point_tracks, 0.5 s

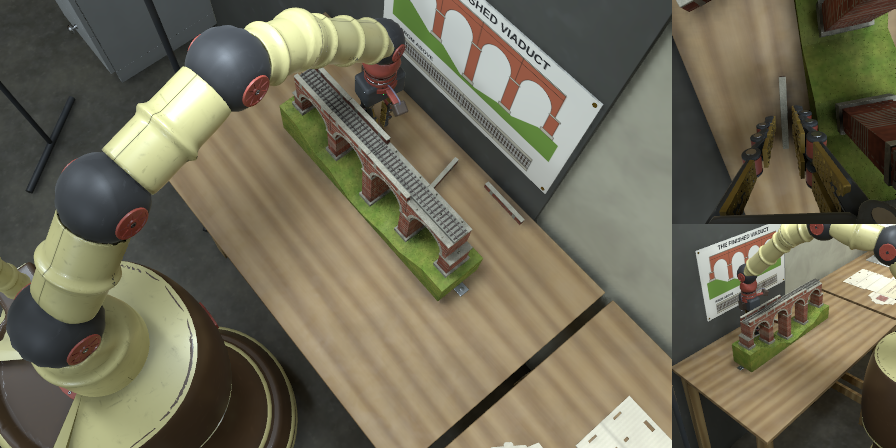R 91 -223 1427, 3 38 93, -87 46 -16, 22. Base. Camera 1298, -3 -38 -93
0: (378.3, 90.2, 1.316)
1: (384.7, 117.0, 1.431)
2: (368.2, 125.4, 1.424)
base: (0.000, 0.000, 0.000)

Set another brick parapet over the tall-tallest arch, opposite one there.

0: (378.2, 92.5, 1.325)
1: (384.5, 119.0, 1.439)
2: (368.2, 127.4, 1.432)
